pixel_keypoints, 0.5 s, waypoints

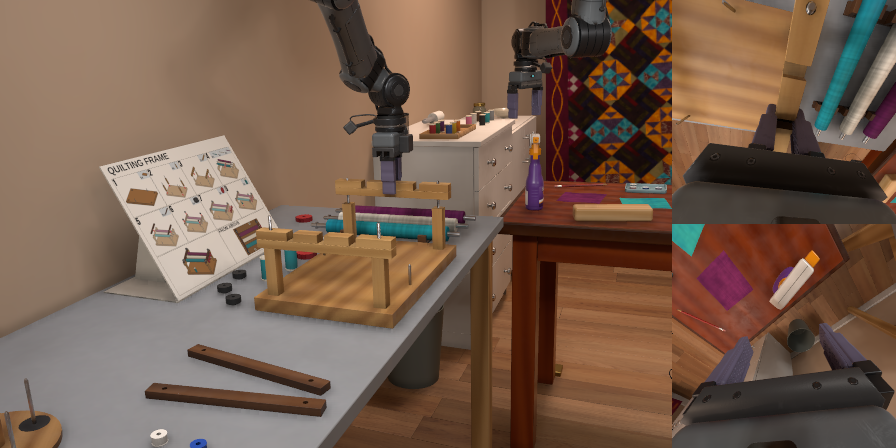R 565 -333 1972, 6 96 26, -82 19 -54, 94. L 122 -80 1435, 5 96 26, 42 -26 87, 24. Base. Camera 1262, -6 -96 -26

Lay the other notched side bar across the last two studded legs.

R687272500 L553371502556451495553454510 B500500500
